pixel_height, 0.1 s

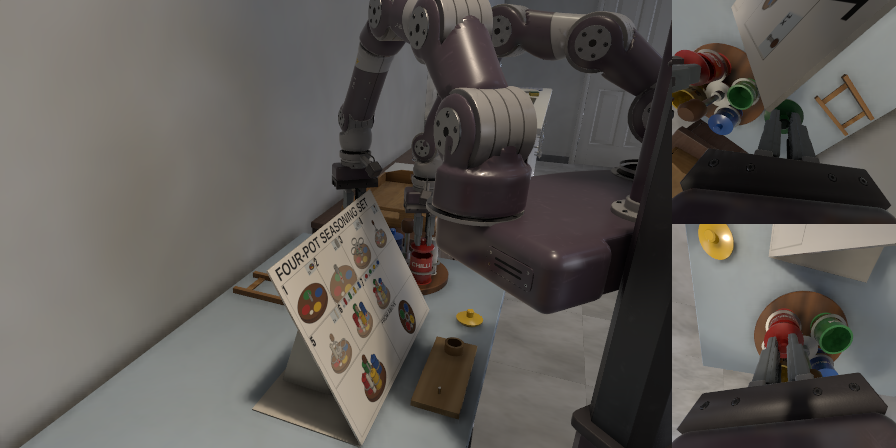R 209 458 1063, 0 100 0, -100 0 1, 15. L 45 398 1054, 0 100 -1, -97 0 -24, 15. Base. Camera 582, 0 37 93, 100 -1 0

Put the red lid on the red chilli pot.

R422240119500500500496 L353215185500500500496 B500500500
